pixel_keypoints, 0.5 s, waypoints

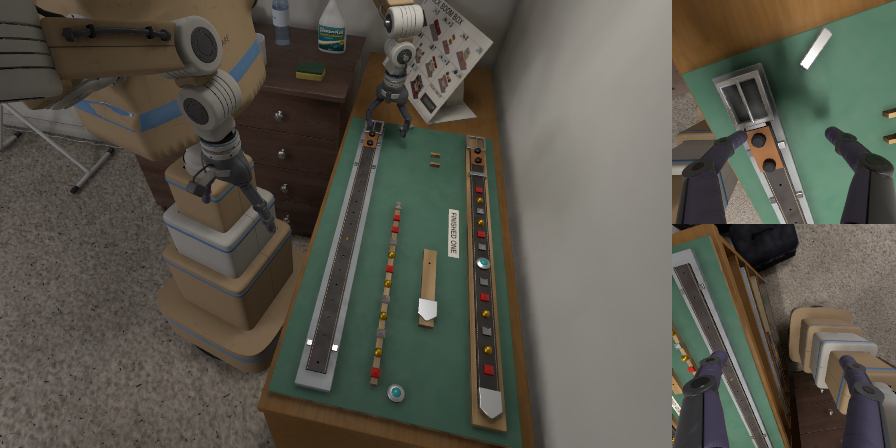R -186 -24 725, -4 64 76, -89 -37 27, 126, tips 0 -74 146, 0 74 147. L 152 -292 1168, -5 65 76, 90 36 -25, 91, tips 0 56 146, 0 -51 147. Base. Camera 757, 4 -65 -76

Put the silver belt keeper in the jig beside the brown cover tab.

R389406500i500500500 L577286538581336555558342515t500485500i500514500 B500500500
